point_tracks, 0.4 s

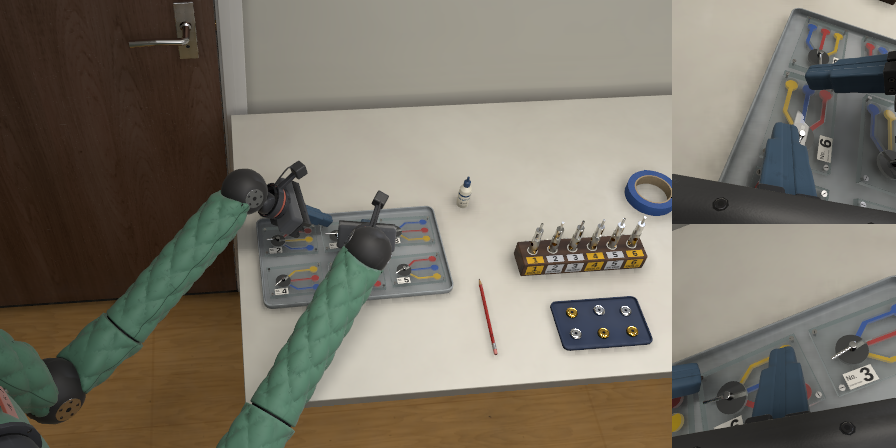R 61 3 1752, 2 -22 98, 100 8 0, 0. L -22 -8 1750, 73 25 64, 25 77 -59, 0. Camera 1405, 4 -62 -78
0: (365.7, 238.0, 1.635)
1: (359.9, 223.9, 1.752)
2: (369.6, 224.7, 1.752)
10: (279.1, 203.1, 1.674)
11: (325.2, 222.6, 1.744)
12: (322.9, 215.2, 1.756)

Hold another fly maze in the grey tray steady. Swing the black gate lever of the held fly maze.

0: (366.3, 241.7, 1.641)
1: (359.9, 227.0, 1.758)
2: (369.5, 227.7, 1.758)
10: (279.6, 206.4, 1.679)
11: (325.6, 225.7, 1.749)
12: (323.2, 218.1, 1.761)
